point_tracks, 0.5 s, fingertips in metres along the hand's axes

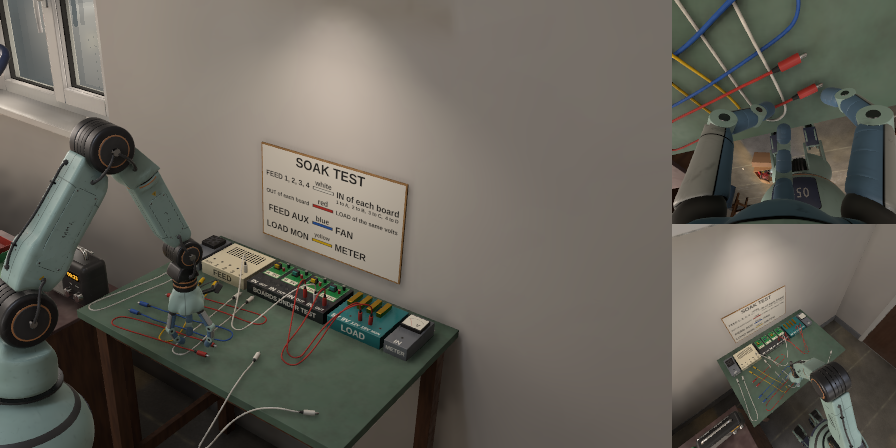R -376 287 1814, -3 89 45, 14 45 -88, 47, tips 0 -21 147, 47 27 147, -16 9 146. Base. Camera 1131, 3 -89 -45
0: (185.1, 295.6, 1.759)
1: (188.5, 327.6, 1.843)
2: (187.3, 343.1, 1.784)
3 thumb: (0.000, -0.021, 0.147)
4 index: (0.047, 0.027, 0.147)
5 middle: (-0.016, 0.009, 0.146)
base: (0.000, 0.000, 0.000)

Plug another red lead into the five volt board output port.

0: (186.9, 304.8, 1.770)
1: (190.2, 336.2, 1.854)
2: (189.0, 351.9, 1.795)
